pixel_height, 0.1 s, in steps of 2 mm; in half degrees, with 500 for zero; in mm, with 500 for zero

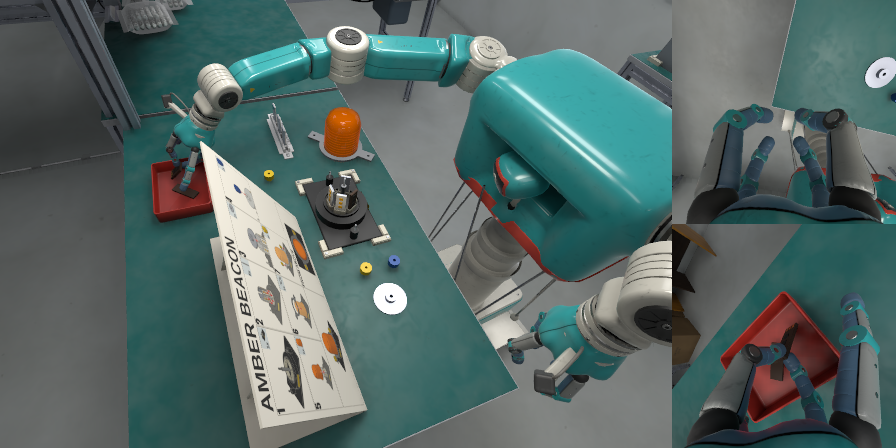R -317 589 584, -54 82 -19, 77 57 27, 1, tips 0 -6 122, 78 0 121, 0 8 122, -76 0 122. L 309 466 126, 1 100 0, -98 1 18, 36, tips 0 25 123, 25 0 123, 0 -25 123, -25 0 123. Camera 1398, 6 81 59, 100 -7 0

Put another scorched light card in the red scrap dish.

R180162404500500500503t500498500i501500500m500502500r499500500 L538360466500500500499i500500500m500500500r500500500
